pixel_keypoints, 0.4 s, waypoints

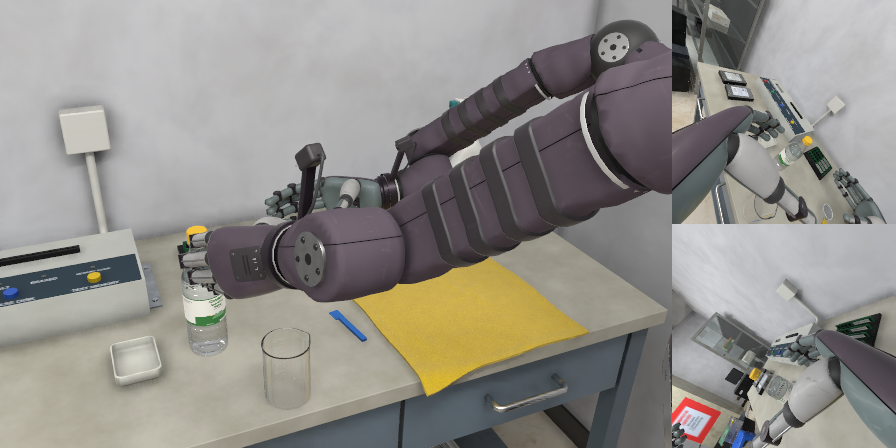R -53 -18 1058, -63 41 -66, -77 -22 60, 114, tips 15 -24 137, 21 109 141, 4 109 141, -13 110 136, -28 111 118. L -91 15 786, 5 -6 100, 99 -16 -6, 114, tips 15 24 137, 21 -109 141, 4 -109 140, -13 -110 136, -28 -111 118. Camera 682, 0 -89 -46

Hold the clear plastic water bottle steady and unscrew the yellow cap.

R455513532436572535379534527t500500500 L368581670460532605373506645t500500500m500500500r500500500
